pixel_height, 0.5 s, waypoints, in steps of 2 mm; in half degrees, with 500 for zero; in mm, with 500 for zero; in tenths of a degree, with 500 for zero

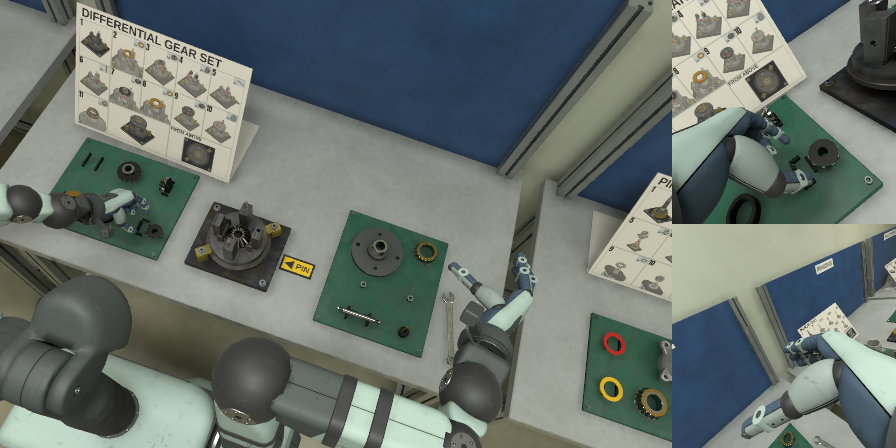R 302 658 271, -16 35 92, 98 0 17, 81, tips 13 -10 103, 18 89 104, 3 90 105, -11 90 102. L -297 1120 527, 35 93 -12, -37 2 -93, 26, tips 13 -12 104, 13 -65 106, 5 -37 62, -8 -34 55. Base. Camera 2039, 12 89 43, 99 -13 0

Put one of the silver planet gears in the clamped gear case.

R488264690500500500500 L145221463529523557506t500504500i499495500m500500500r500500500 B500500500
